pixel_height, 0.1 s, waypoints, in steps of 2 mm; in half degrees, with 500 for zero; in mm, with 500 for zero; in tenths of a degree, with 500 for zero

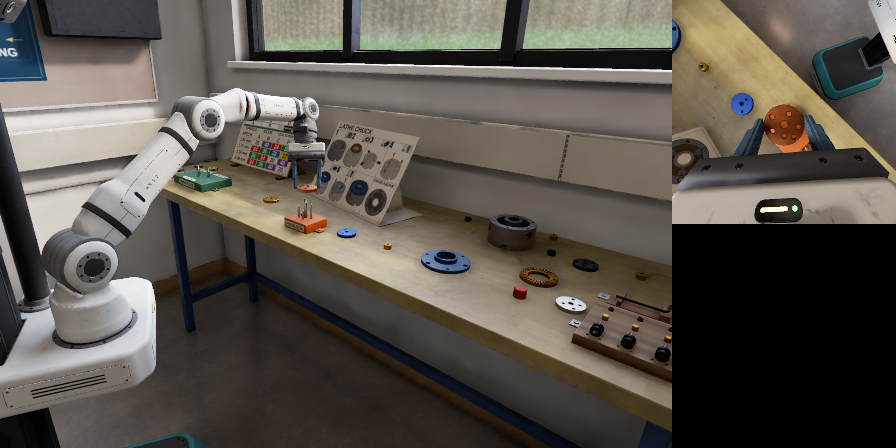R -83 355 1235, 5 90 -44, -99 0 -11, 58. Base. Camera 1357, 0 36 93, 100 -1 0

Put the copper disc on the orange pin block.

R304183501500502500489
